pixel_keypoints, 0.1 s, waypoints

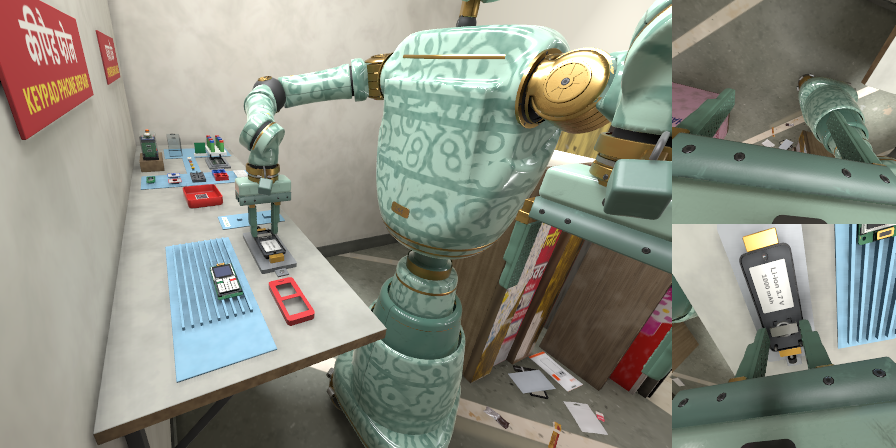R -163 11 718, -8 90 43, -88 14 -45, 37. L 214 78 282, -8 90 43, -51 -41 76, 110. Base. Camera 373, 8 -90 -43

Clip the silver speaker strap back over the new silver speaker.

R427432500435505494420508507 L801439500 B500500500
